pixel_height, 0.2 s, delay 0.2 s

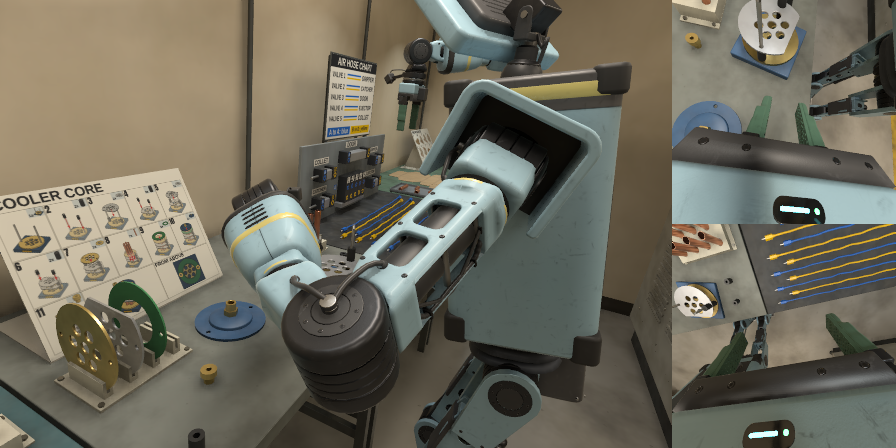R 225 88 1239, 0 100 0, 46 0 89, 110. L -29 340 711, 34 75 57, 86 0 -52, 34. Base. Camera 493, 3 32 95, 100 -9 0

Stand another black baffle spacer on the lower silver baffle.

R406125405500500500500 L280298132500507500500 B500500500
